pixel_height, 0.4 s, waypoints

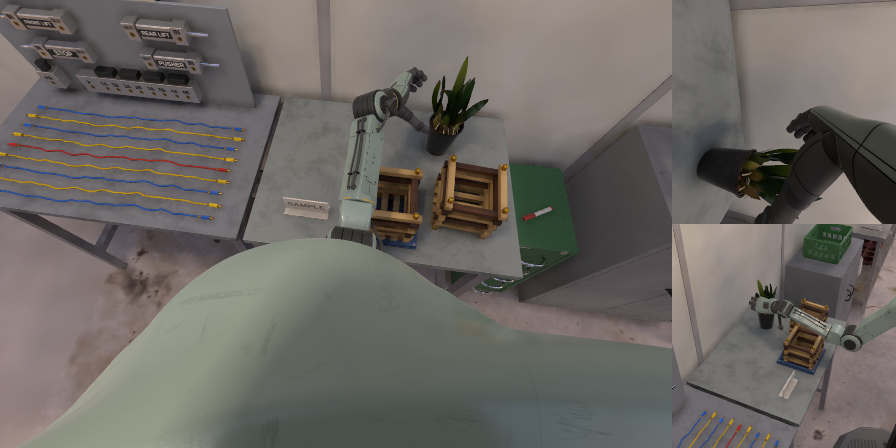R 245 662 701, 81 57 12, -9 -8 99, 115, tips 19 -21 142, 27 134 144, 5 135 145, -17 135 140. Base. Camera 878, 0 90 44, 100 0 0

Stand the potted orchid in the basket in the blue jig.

R423114174498491491500t500499500i500500500m500500500r500500500 B499500500
